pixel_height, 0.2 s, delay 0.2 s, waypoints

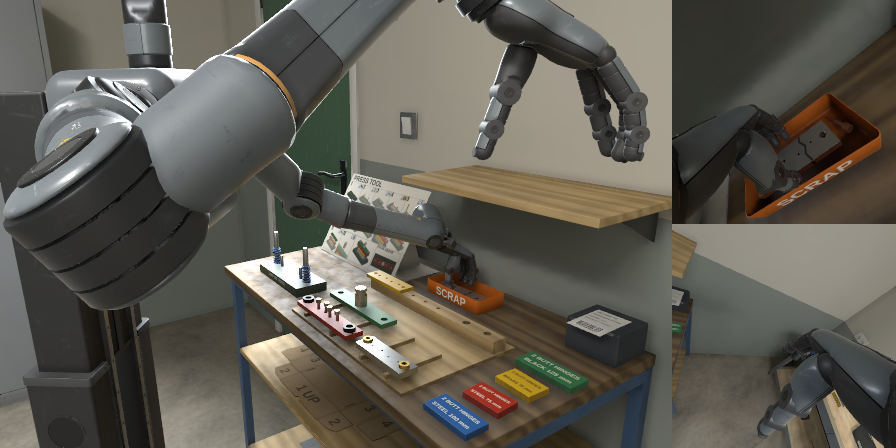R 197 62 483, 0 100 0, 100 0 -9, 96, tips 17 -13 122, 29 106 123, 6 107 125, -18 107 121. L 328 547 1332, 0 100 0, -86 0 -51, 49, tips 17 -15 124, 27 -81 125, 6 -80 125, -16 -81 121. Base. Camera 590, -1 27 96, 100 3 0

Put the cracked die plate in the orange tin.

R548144528 L458276061501499500514t499510500i500496500m500494500r500496500 B500500499
